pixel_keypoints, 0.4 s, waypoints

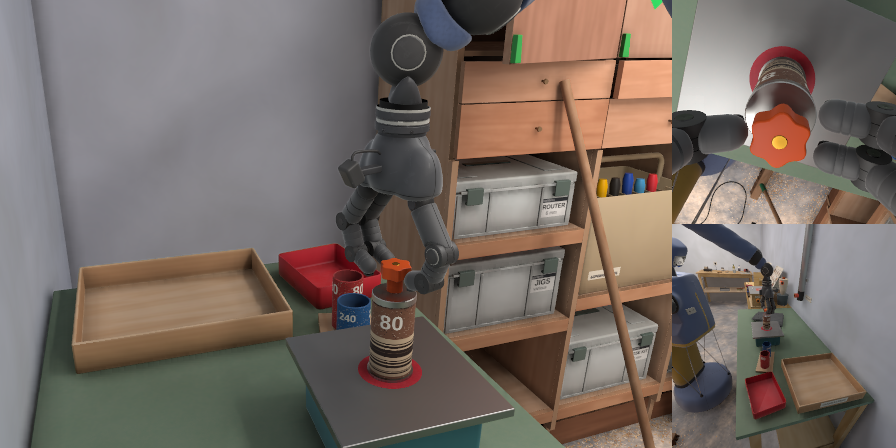R 70 65 718, -2 94 33, -59 -28 76, 43, tips 0 -35 159, 15 31 160, -15 31 159. Camera 1338, 2 -94 -34

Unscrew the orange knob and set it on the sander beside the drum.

R563435498553595491560563506t500501500i500500500m500500500
